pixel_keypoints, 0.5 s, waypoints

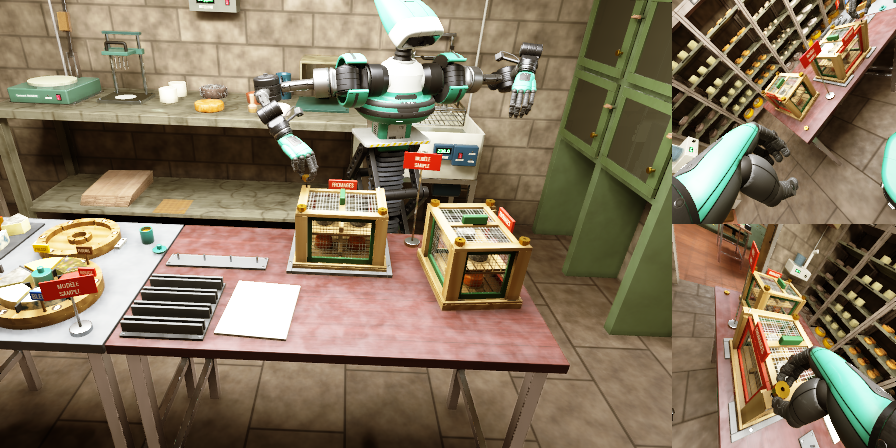R -95 -151 1426, 10 85 51, 74 28 -61, 20, tips 15 31 123, 23 66 124, 5 66 124, -10 43 56, -22 42 51. L 627 -395 1603, -3 88 47, 36 -43 83, 32, tips 15 -24 124, 21 -70 125, 4 -70 125, -13 -71 122, -28 -73 109. Base. Camera 766, 3 -88 -47

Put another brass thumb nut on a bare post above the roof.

R464377504467430500473432507t501511497i499496499m500495498r500500500l501499501 L683280500t500500500i500499500m500500500r500500500l500501500 B500500500
